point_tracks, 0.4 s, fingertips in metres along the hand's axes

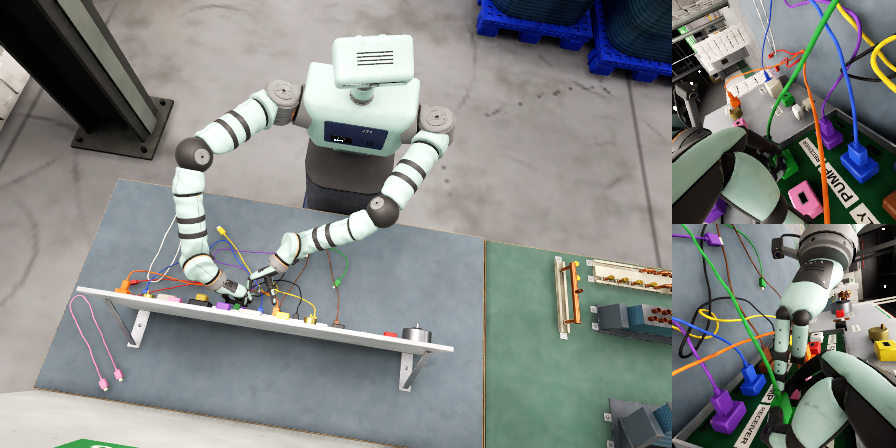R -295 246 1121, -10 77 64, 99 13 0, 7, tips 16 25 91, 15 51 92, 5 38 53. L -238 232 1125, -9 100 -1, 100 10 3, 61, tips 13 11 103, 14 -89 104, 6 -36 62. Base. Camera 1290, 6 -35 -93
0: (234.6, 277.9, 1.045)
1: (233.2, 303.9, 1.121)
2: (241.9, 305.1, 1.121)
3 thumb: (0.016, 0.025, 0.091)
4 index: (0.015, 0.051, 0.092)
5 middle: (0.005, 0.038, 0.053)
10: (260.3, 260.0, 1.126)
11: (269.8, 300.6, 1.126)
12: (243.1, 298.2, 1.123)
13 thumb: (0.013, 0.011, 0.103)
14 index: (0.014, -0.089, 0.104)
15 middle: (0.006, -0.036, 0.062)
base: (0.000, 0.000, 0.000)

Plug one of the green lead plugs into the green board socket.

0: (234.4, 278.7, 1.044)
1: (234.1, 304.8, 1.121)
2: (240.7, 305.6, 1.121)
3 thumb: (0.016, 0.046, 0.078)
4 index: (0.020, 0.031, 0.077)
5 middle: (0.005, 0.037, 0.052)
10: (260.3, 263.4, 1.124)
11: (270.2, 304.0, 1.124)
12: (243.8, 302.0, 1.121)
14 index: (0.013, -0.090, 0.103)
15 middle: (0.006, -0.037, 0.061)
